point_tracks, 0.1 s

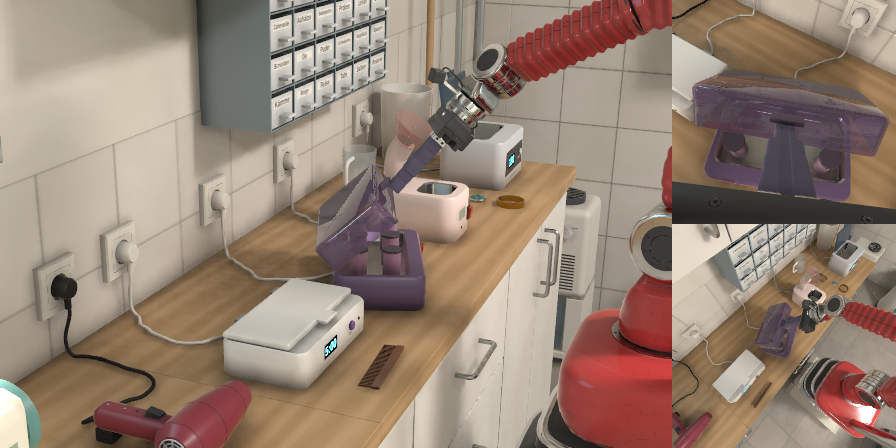R 111 -72 1856, -66 73 19, -4 -29 96, 0. Camera 1592, 1 -95 -33
0: (440.5, 134.6, 1.833)
1: (396.4, 184.8, 1.846)
2: (395.4, 182.0, 1.865)

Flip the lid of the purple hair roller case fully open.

0: (424.5, 124.1, 1.825)
1: (379.0, 173.2, 1.839)
2: (378.2, 170.5, 1.859)
